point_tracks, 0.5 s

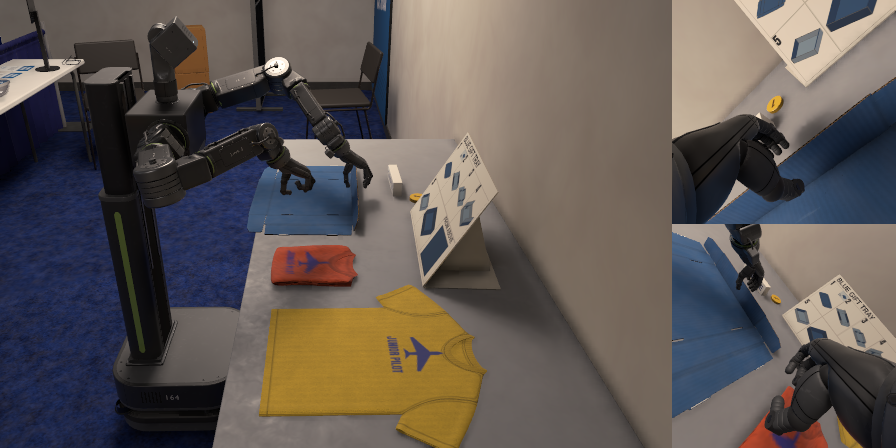R -103 -80 1575, -1 89 46, 93 -16 33, 20, tips 13 17 90, 14 62 91, 5 37 63, -8 34 56, -18 33 50. L 66 -127 1876, -1 89 46, -100 1 -3, 42, tips 12 -12 104, 18 -67 105, 3 -67 105, -10 -67 102, -23 -69 92. Base. Camera 808, 1 -89 -46
0: (295.6, 151.4, 1.520)
1: (289.7, 194.4, 1.569)
2: (303.7, 192.3, 1.582)
3: (0.013, 0.017, 0.090)
4: (0.014, 0.062, 0.091)
5: (0.005, 0.037, 0.063)
6: (-0.008, 0.034, 0.056)
7: (-0.018, 0.033, 0.050)
10: (356.5, 148.2, 1.821)
11: (346.0, 183.6, 1.875)
12: (365.2, 183.4, 1.877)
13: (0.012, -0.012, 0.104)
14: (0.018, -0.067, 0.105)
15: (0.003, -0.067, 0.105)
16: (-0.010, -0.067, 0.102)
17: (-0.023, -0.069, 0.092)
base: (0.000, 0.000, 0.000)

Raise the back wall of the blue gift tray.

0: (295.5, 151.4, 1.520)
1: (289.6, 194.5, 1.569)
2: (303.6, 192.3, 1.582)
4: (0.013, 0.061, 0.092)
7: (-0.018, 0.032, 0.050)
10: (352.6, 136.1, 1.826)
11: (336.6, 170.5, 1.889)
12: (367.3, 172.8, 1.873)
13: (0.013, 0.010, 0.103)
14: (0.018, -0.088, 0.105)
15: (0.003, -0.090, 0.105)
16: (-0.010, -0.088, 0.102)
17: (-0.024, -0.088, 0.086)
